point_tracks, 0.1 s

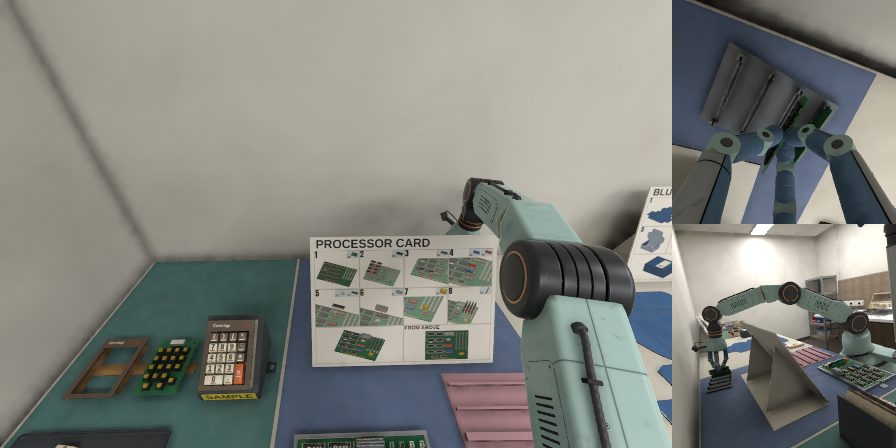R 366 117 781, 1 77 64, 99 10 -14, 0, tips 0 -9 145, 6 4 144, -4 4 146. Base. Camera 600, 0 -83 -56
0: (464.5, 231.8, 0.704)
1: (448.7, 260.0, 0.782)
2: (455.5, 260.8, 0.779)
3: (0.000, -0.009, 0.145)
4: (0.006, 0.004, 0.144)
5: (-0.004, 0.004, 0.146)
base: (0.000, 0.000, 0.000)

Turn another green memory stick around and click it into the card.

0: (466.0, 224.0, 0.684)
1: (445.0, 253.0, 0.765)
2: (461.2, 254.9, 0.758)
3: (0.000, 0.014, 0.129)
4: (-0.020, -0.012, 0.121)
5: (0.023, -0.014, 0.119)
